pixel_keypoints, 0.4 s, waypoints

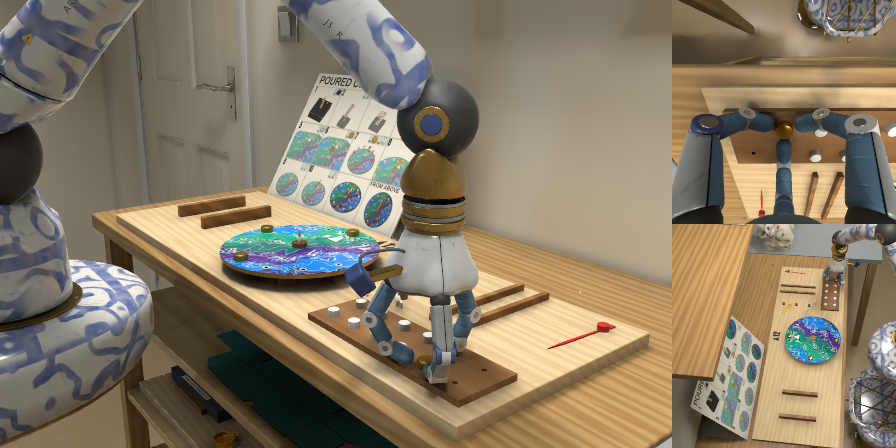R 92 145 680, 0 96 28, -11 -28 95, 27, tips 0 -21 132, 18 11 132, -18 10 132. Base. Camera 355, -1 -96 -28

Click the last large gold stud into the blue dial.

R594545500591719518586703483t500508500i494496500m506497500 B500500500
